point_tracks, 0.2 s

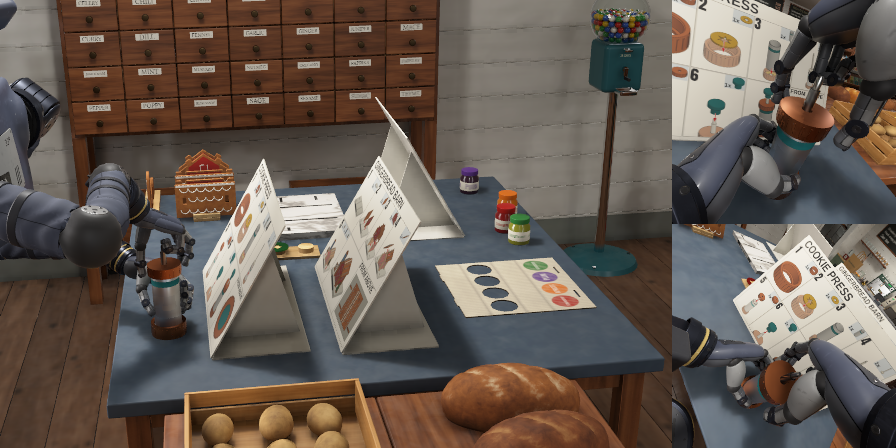R -340 80 1927, 1 94 35, 76 -24 61, 76, tips 15 1 124, 24 92 126, 6 92 126, -10 41 62, -22 40 57. L -337 164 1960, 31 81 -50, -95 22 -23, 47, tips 15 -15 124, 21 -77 125, 4 -77 125, -13 -73 121, -27 -88 110. Camera 1731, -1 -93 -36
0: (157.3, 205.9, 1.886)
1: (140.4, 270.0, 1.898)
2: (182.9, 257.1, 1.957)
3: (0.015, 0.001, 0.124)
4: (0.024, 0.092, 0.126)
5: (0.006, 0.092, 0.126)
6: (-0.010, 0.041, 0.062)
7: (-0.022, 0.040, 0.057)
10: (153.8, 255.4, 2.020)
11: (150.2, 308.9, 1.952)
12: (183.2, 300.9, 1.968)
13: (0.015, -0.015, 0.124)
14: (0.021, -0.077, 0.125)
15: (0.004, -0.077, 0.125)
16: (-0.013, -0.073, 0.121)
17: (-0.027, -0.088, 0.110)

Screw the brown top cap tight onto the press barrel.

0: (157.6, 205.5, 1.885)
1: (148.2, 272.0, 1.887)
2: (175.7, 254.2, 1.969)
3: (0.015, 0.002, 0.124)
4: (0.023, 0.092, 0.126)
5: (0.006, 0.093, 0.126)
6: (-0.010, 0.040, 0.065)
7: (-0.022, 0.040, 0.058)
10: (153.9, 255.4, 2.020)
11: (153.8, 308.0, 1.954)
12: (179.6, 301.8, 1.966)
13: (0.015, -0.037, 0.120)
14: (0.021, -0.066, 0.124)
15: (0.004, -0.069, 0.124)
16: (-0.012, -0.070, 0.121)
17: (-0.027, -0.089, 0.109)
